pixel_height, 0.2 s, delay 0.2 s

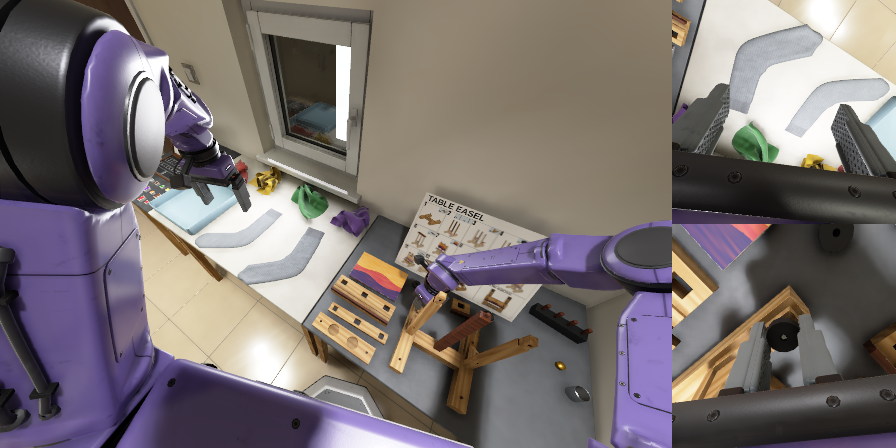R 280 722 275, -1 100 1, 87 0 50, 28. L -267 383 395, 0 100 0, -97 0 23, 94. Base. Camera 788, 0 77 64, 100 0 0

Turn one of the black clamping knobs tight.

R421301066498620500472 L226200405 B500500500
